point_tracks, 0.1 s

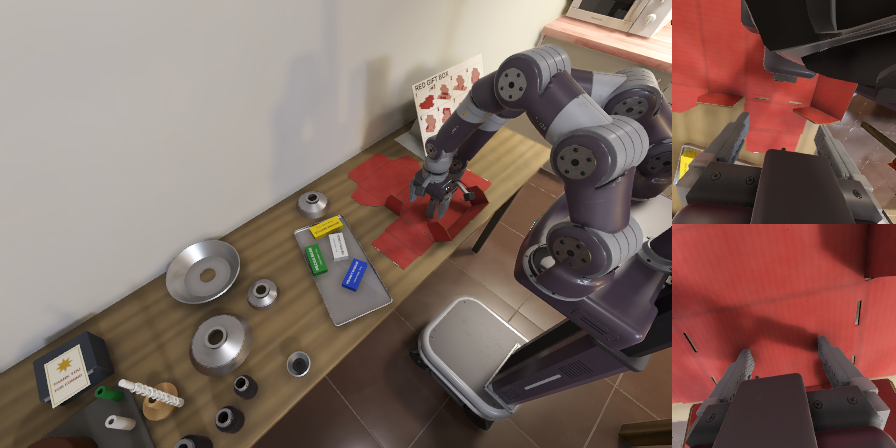R 366 -62 1089, 1 61 79, 72 -55 42, 92. L 283 -56 952, 6 65 76, 68 53 -51, 94. Base. Camera 844, -1 -61 -79
0: (446.7, 181.6, 0.994)
1: (428.1, 214.1, 1.065)
2: (446.2, 197.6, 1.112)
10: (432.8, 175.6, 0.861)
11: (441.1, 214.4, 0.923)
12: (410.9, 196.1, 0.981)
base: (0.000, 0.000, 0.000)

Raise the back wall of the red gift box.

0: (446.1, 183.0, 0.998)
1: (427.5, 215.3, 1.070)
2: (445.6, 198.8, 1.117)
10: (441.7, 182.4, 0.850)
11: (451.0, 221.3, 0.910)
12: (419.3, 203.5, 0.969)
